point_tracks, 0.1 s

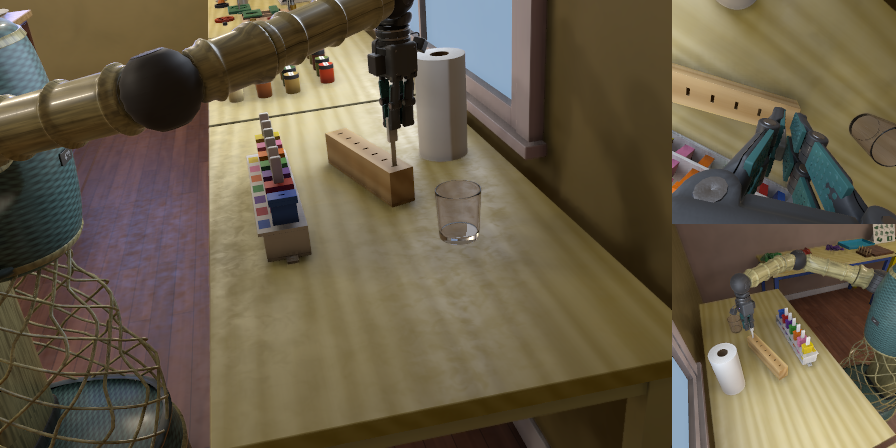R 120 -206 1344, 10 89 45, 43 37 -82, 10. Camera 604, -11 -89 -45
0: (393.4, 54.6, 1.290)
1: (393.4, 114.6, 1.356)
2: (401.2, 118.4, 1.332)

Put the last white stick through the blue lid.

0: (389.4, 30.3, 1.267)
1: (389.8, 92.9, 1.331)
2: (396.9, 95.9, 1.309)
